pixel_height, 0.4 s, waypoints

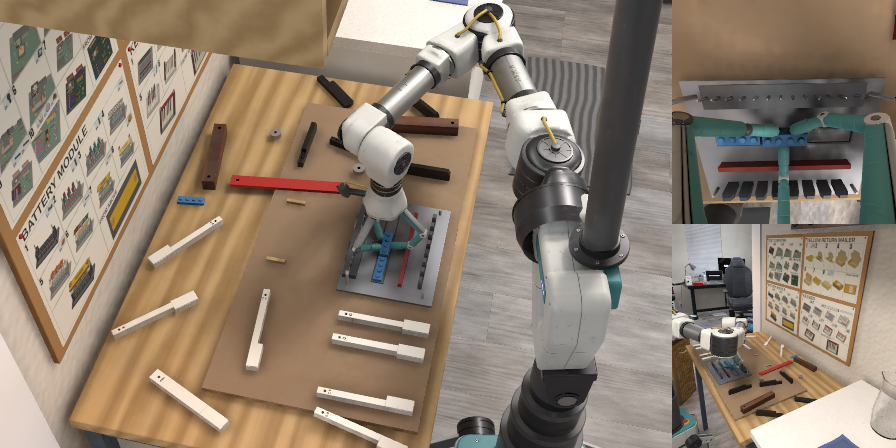R 79 1510 1185, 0 100 1, 70 -1 72, 20, tips 0 -14 166, 14 8 167, -17 9 167. Base. Camera 1513, -1 77 64, 100 1 0

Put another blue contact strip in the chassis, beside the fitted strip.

R382251002500500500503t500499500i501501500m499501500 B500500500
